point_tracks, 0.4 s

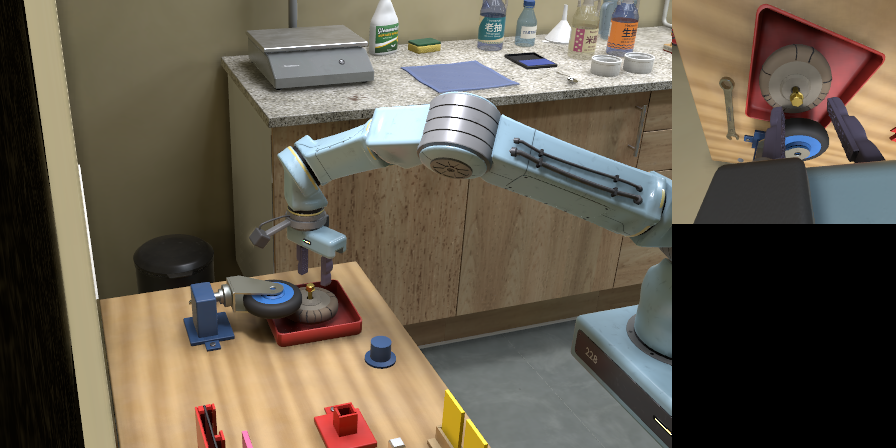R -54 77 1427, -3 89 45, 74 32 -59, 44. Base. Camera 795, 2 -89 -45
0: (305.0, 205.1, 1.373)
1: (291.5, 260.7, 1.446)
2: (317.5, 273.5, 1.408)
base: (0.000, 0.000, 0.000)

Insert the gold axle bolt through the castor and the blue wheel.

0: (304.6, 209.7, 1.372)
1: (295.2, 267.2, 1.438)
2: (312.8, 275.8, 1.414)
